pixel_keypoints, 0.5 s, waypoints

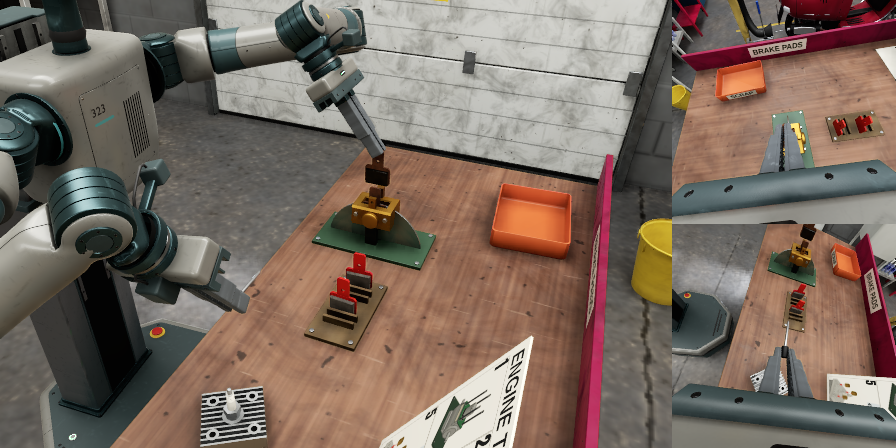R -136 102 758, 37 43 82, 90 4 -43, 11. L 76 -142 1081, 54 80 26, -39 52 -76, 3. Base. Camera 695, 0 -83 -56

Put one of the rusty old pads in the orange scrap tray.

R345565500393614497405615504 L606318539635398541637392537 B500500500
